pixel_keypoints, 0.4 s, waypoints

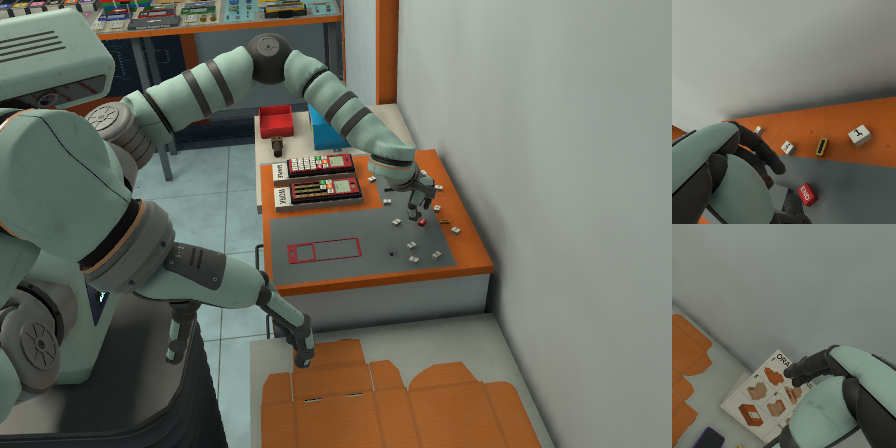R -77 99 471, 4 80 60, 100 -5 0, 81, tips 13 -10 103, 18 89 104, 3 90 105. L 174 -21 1217, 8 81 58, -53 53 -67, 13, tips 14 -21 90, 14 -58 92, 5 -36 62. Base. Camera 1666, -4 -80 -60

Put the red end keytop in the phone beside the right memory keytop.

R377505500 L584422510580504507589489511t500500500i500500500m500500500 B500500500
